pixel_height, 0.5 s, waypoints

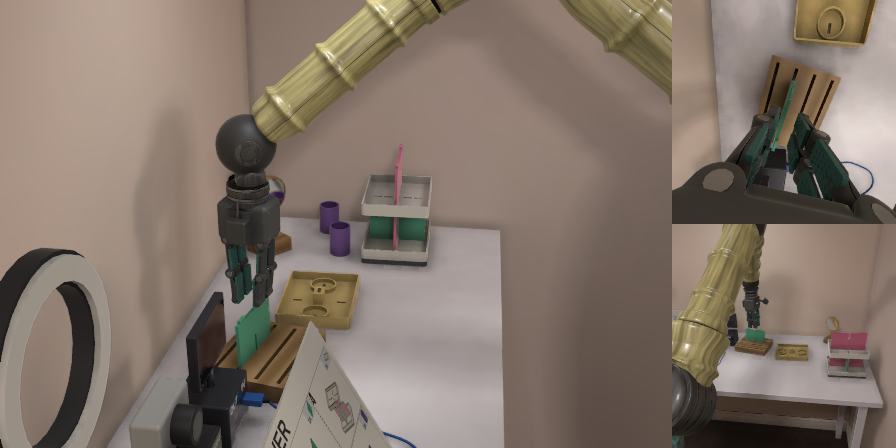R -131 626 1201, 0 100 0, 94 0 -34, 22. Base. Camera 765, 0 40 92, 100 0 0

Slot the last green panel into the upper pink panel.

R253314092500500500500 B500500500
